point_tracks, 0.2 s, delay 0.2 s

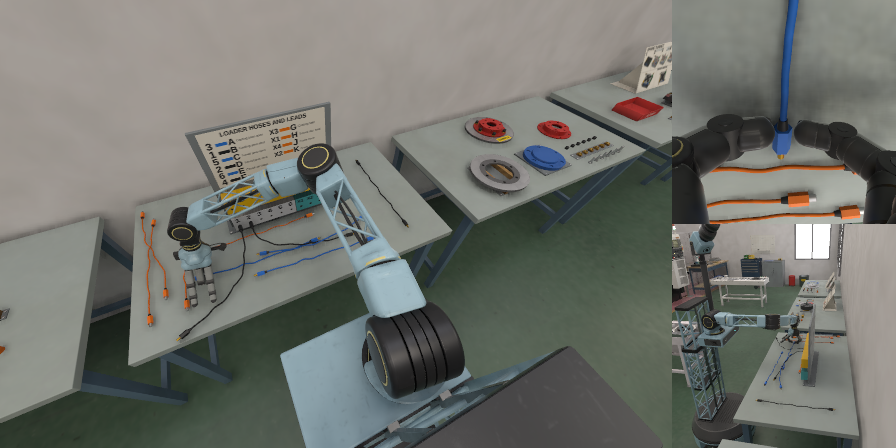R -510 196 991, -13 71 70, 34 69 -64, 15, tips 0 -20 158, 30 123 159, 0 18 160, -30 123 159. Base. Camera 914, 0 -62 -78
0: (195.6, 254.4, 0.907)
1: (203.4, 270.0, 1.002)
2: (203.5, 277.3, 0.980)
3: (0.000, -0.020, 0.158)
4: (0.030, 0.123, 0.159)
5: (0.000, 0.018, 0.160)
6: (-0.030, 0.123, 0.159)
base: (0.000, 0.000, 0.000)

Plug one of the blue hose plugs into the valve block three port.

0: (196.8, 256.5, 0.916)
1: (204.3, 272.7, 1.008)
2: (204.4, 277.8, 0.993)
3: (0.000, -0.015, 0.158)
4: (0.030, 0.125, 0.157)
5: (0.000, 0.012, 0.160)
6: (-0.030, 0.125, 0.157)
